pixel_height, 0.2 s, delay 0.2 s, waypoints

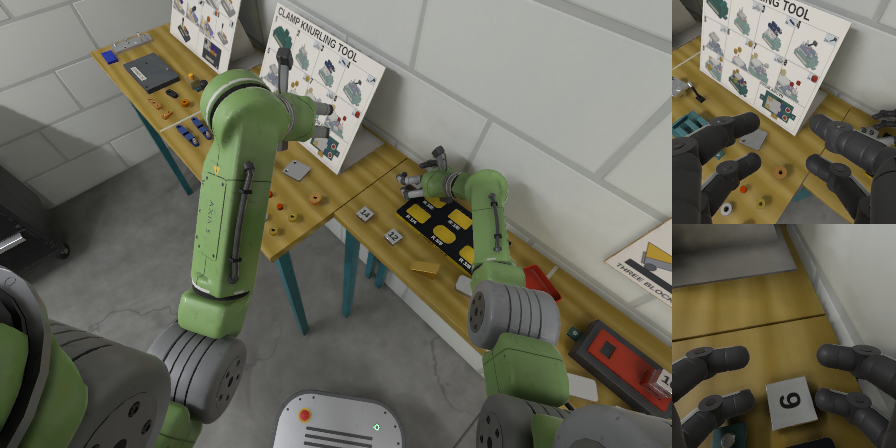R 210 698 600, -41 60 69, 86 0 51, 45, tips 18 -31 131, 18 30 131, -18 31 131, -18 -30 131. L -60 405 488, 16 63 76, 98 0 -21, 37, tips 18 26 147, 18 -27 146, -18 -26 147, -18 27 147. Base. Camera 719, 0 84 54, 100 0 0

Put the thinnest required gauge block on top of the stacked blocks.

R411176016500500500501t500500500i500500500m500499500r500500500 L302116314500500500499t500500500i500500500m500500500r500501499 B500500500
